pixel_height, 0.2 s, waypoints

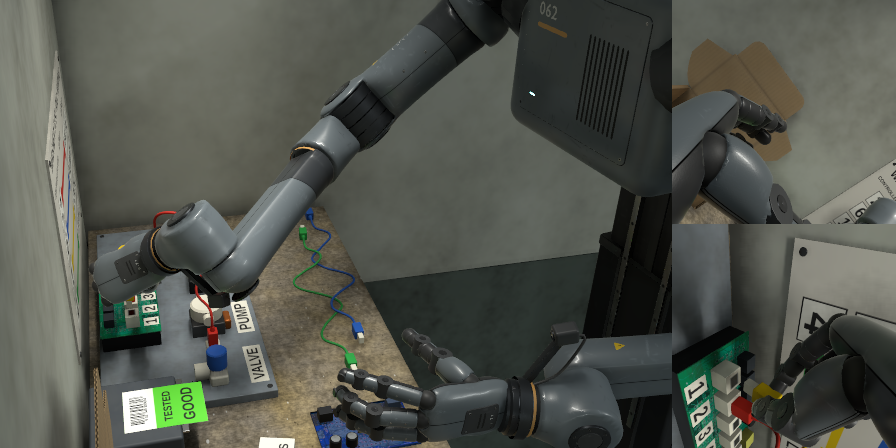R -292 673 1017, -23 56 80, -88 23 -41, 1, tips 29 33 123, 24 57 124, 6 44 66, -13 41 59. L 61 570 719, -78 -8 62, 62 4 78, 96, tips 17 13 122, 29 -106 123, 6 -107 125, -18 -107 121. Base. Camera 788, 1 49 87, 100 -2 0

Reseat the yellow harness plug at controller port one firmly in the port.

R124288108506495494499t501528488i498474487m500500501r500500500 L381360219 B500500499
